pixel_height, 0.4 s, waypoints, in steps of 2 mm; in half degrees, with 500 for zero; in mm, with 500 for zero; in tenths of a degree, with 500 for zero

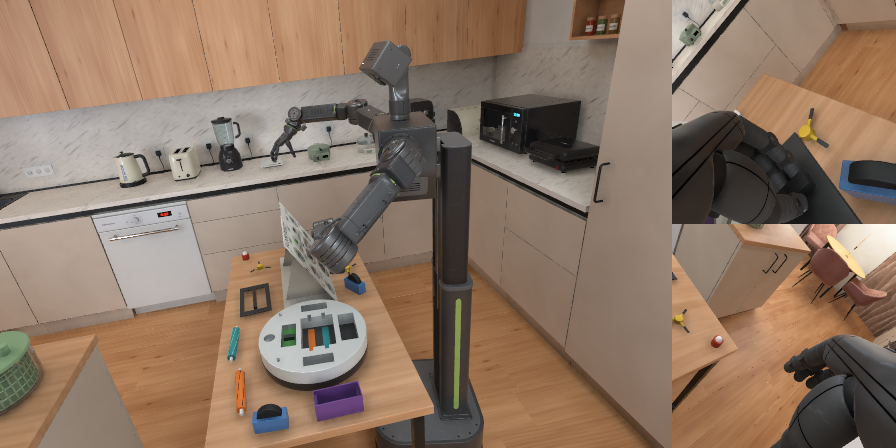R -288 436 1774, 0 100 0, -88 0 -48, 81, tips 13 -10 103, 18 89 104, 3 90 105, -11 90 102, -24 88 86. L -71 700 1225, -1 100 0, -10 0 -99, 9, tips 13 -28 104, 20 -50 105, 5 -49 105, -8 -35 47, -18 -35 43. Base. Camera 1661, -4 41 91, 99 11 0

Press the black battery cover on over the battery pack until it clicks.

R284157612500500500500 L326279495498495500491t501487496i498506498m500508497r500500500l501501501 B500500500
